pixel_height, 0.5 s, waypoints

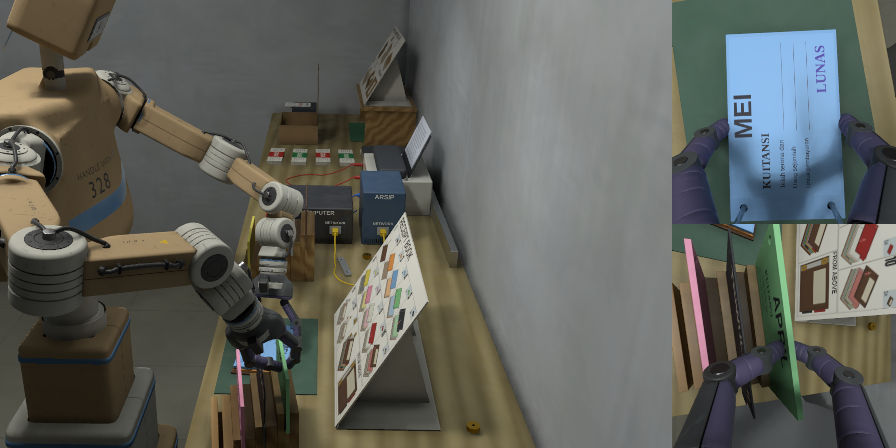R -74 689 1077, 33 84 43, 93 -36 -1, 0, tips 0 -7 144, 0 10 145. L -125 836 1389, -5 90 -43, -99 0 11, 100, tips 0 59 146, 0 -58 147. Base. Camera 859, 1 37 93, 100 -2 0

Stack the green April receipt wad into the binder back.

R282352192495485532500t500527483i500459470 L267328059502504490521t500511500i500490500 B500500500
